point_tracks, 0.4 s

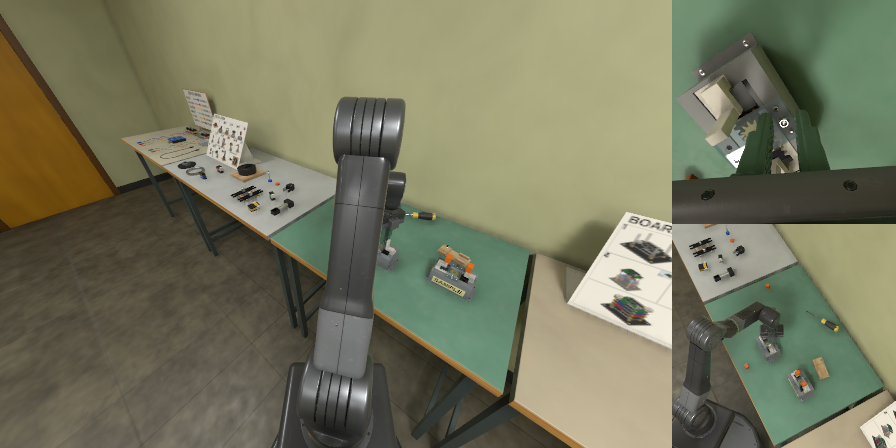R 178 55 827, 0 79 61, 91 -26 33, 18. Base. Camera 618, 0 -79 -61
0: (387.7, 211.1, 0.754)
1: (378.8, 239.4, 0.821)
2: (387.3, 236.5, 0.833)
base: (0.000, 0.000, 0.000)

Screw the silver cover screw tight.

0: (387.6, 211.2, 0.754)
1: (382.6, 241.3, 0.813)
2: (383.3, 234.7, 0.842)
